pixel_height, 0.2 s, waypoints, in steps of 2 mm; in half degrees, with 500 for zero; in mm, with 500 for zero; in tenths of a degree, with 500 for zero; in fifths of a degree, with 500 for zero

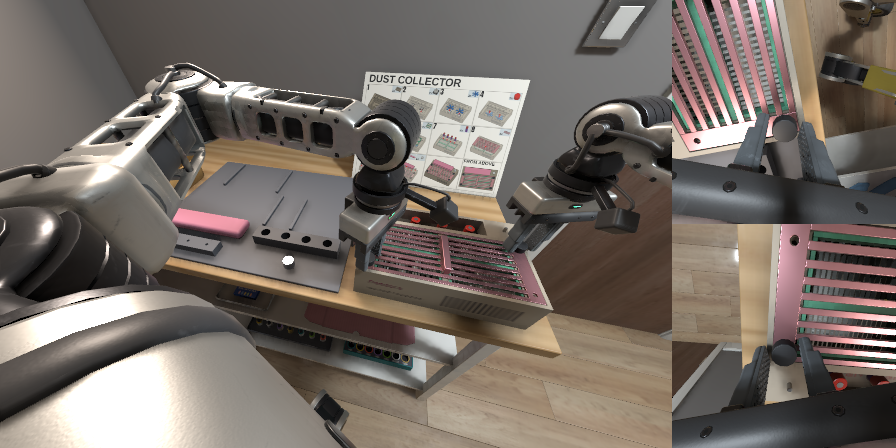R 335 312 273, 0 100 0, -100 0 -7, 31. L 57 312 246, 0 100 0, -64 0 -77, 31. Base. Head 37 44. Camera 1225, 0 69 72, 100 0 0

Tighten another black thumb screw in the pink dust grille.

R521242456500500500500 L368255456500500500501
